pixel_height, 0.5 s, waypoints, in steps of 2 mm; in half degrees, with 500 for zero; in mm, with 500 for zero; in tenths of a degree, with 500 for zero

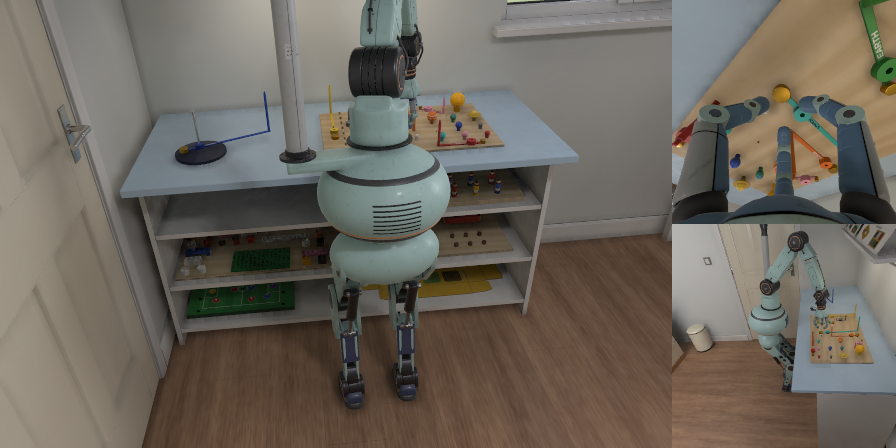R 194 682 1655, 0 100 0, -39 0 92, 40, tips 0 -27 146, 24 14 146, -24 14 146. Base. Camera 1536, -3 54 84, 100 5 0

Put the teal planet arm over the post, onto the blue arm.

R405136402t500501500i500500500m500500500
